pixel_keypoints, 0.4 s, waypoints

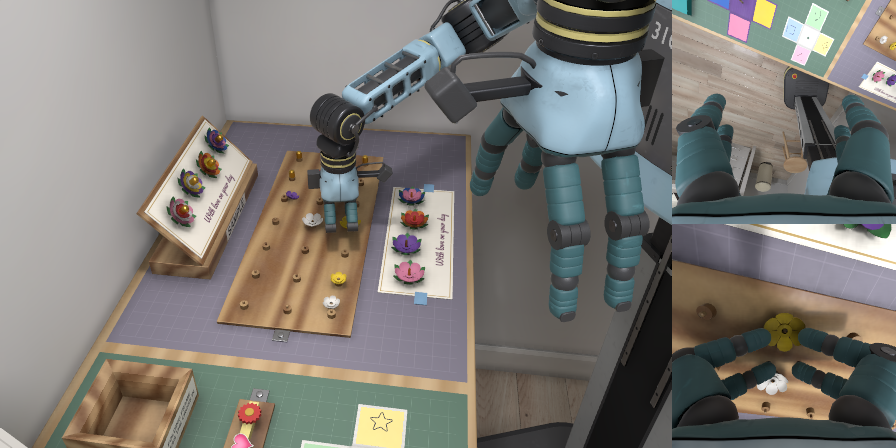R 7 5 1135, 2 78 62, 6 62 -78, 22, tips 19 -18 109, 19 20 109, -19 15 108, -19 -16 108. L 144 3 434, 2 78 62, -20 -60 77, 112, tips 19 66 131, 19 -66 131, -19 -66 131, -19 66 131. Base. Camera 715, -2 -78 -62

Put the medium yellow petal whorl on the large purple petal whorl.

R511408480510486475513499485t500503499i500495497m500499500r500501499 L743263500665429500753603499 B500500500
